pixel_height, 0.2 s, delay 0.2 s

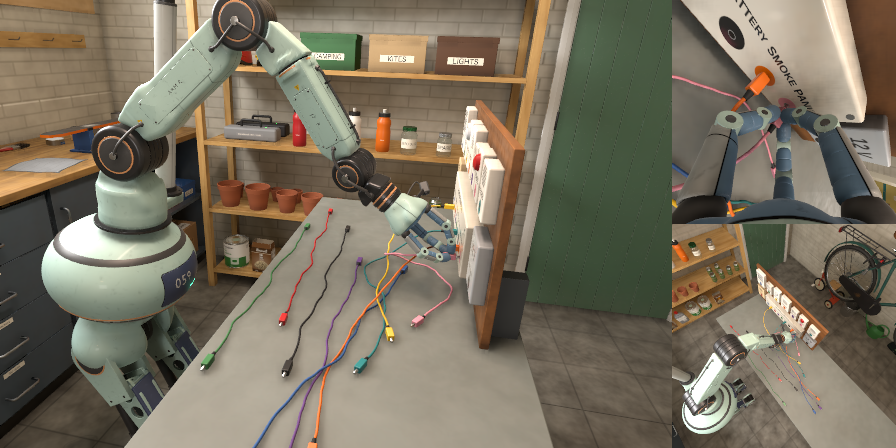R 239 376 831, 77 58 -25, 1 -41 -91, 5, tips 0 -13 145, 4 2 144, -13 7 145. Base. Camera 477, 1 36 93, 100 -3 0

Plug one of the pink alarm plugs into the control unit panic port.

R449250101500500500495t500508496i498498499m507494495
